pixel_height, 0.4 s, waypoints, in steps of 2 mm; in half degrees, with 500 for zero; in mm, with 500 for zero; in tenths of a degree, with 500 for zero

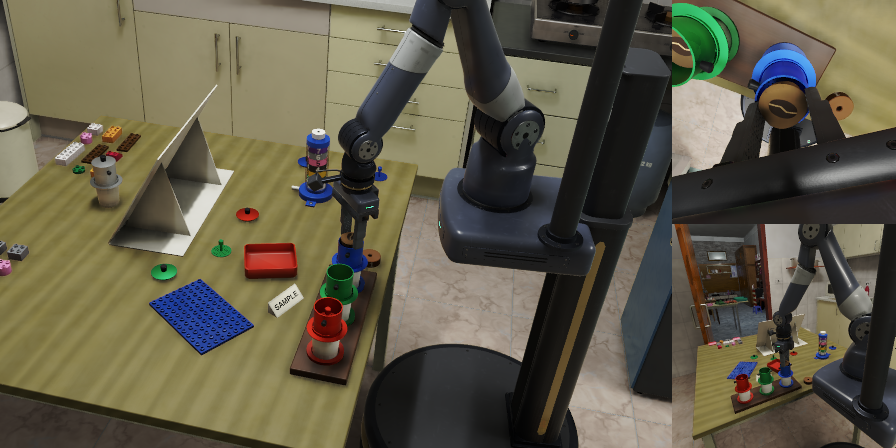R 81 887 1248, -1 100 0, -46 0 89, 42. Base. Camera 1813, 3 57 82, 100 -5 0

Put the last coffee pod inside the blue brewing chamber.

R351235463500500500515 B500500500
